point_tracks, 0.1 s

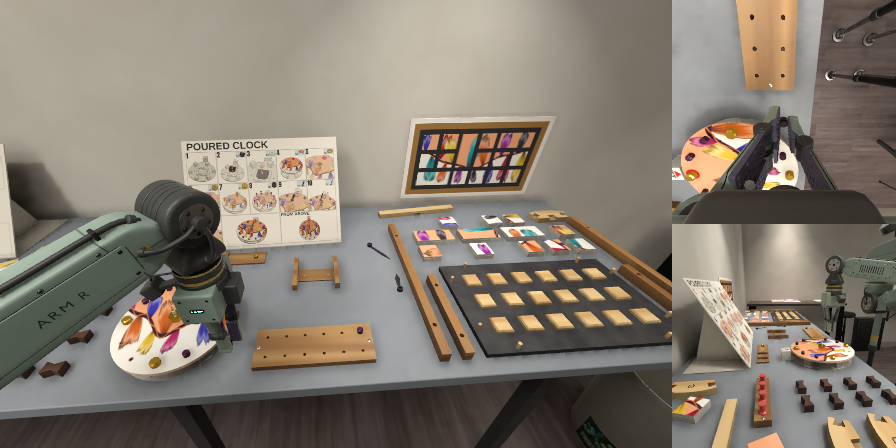R -184 192 463, 1 83 55, 7 55 -83, 9. Base. Camera 1363, 0 -83 -55
0: (206.2, 286.9, 0.396)
1: (227.5, 329.8, 0.475)
2: (222.9, 345.6, 0.450)
base: (0.000, 0.000, 0.000)

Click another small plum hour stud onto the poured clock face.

0: (167.3, 289.0, 0.393)
1: (193.7, 334.2, 0.468)
2: (189.4, 345.1, 0.452)
